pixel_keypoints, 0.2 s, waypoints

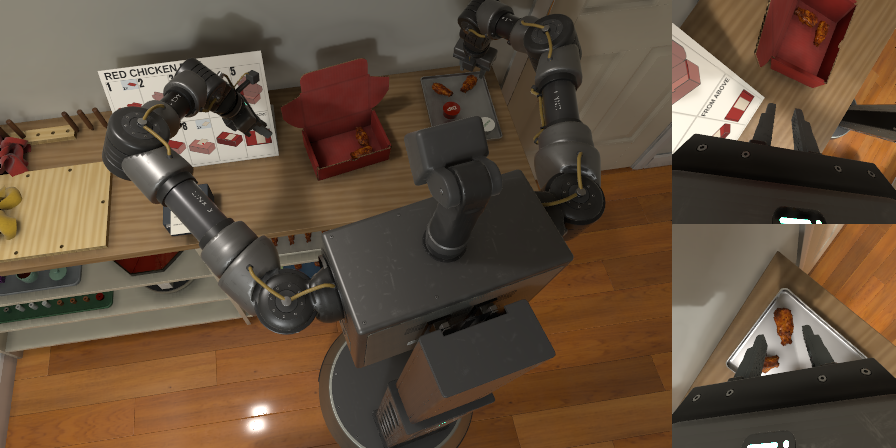R 406 -457 1490, 19 19 96, 85 47 -26, 50. L -185 -245 1294, 46 25 85, 48 74 -48, 24. Base. Camera 1226, -3 -44 -90

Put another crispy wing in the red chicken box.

R636243510623267509643282508 L399326500 B500500500
